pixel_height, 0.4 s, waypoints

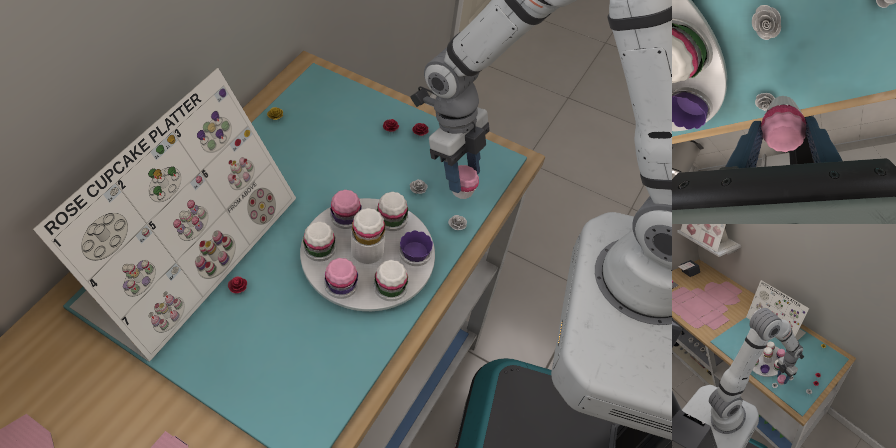R 224 985 846, 20 96 -17, 68 -1 74, 48. Camera 1096, -1 80 60, 100 1 0

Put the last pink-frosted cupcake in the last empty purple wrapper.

R434203124500501501499
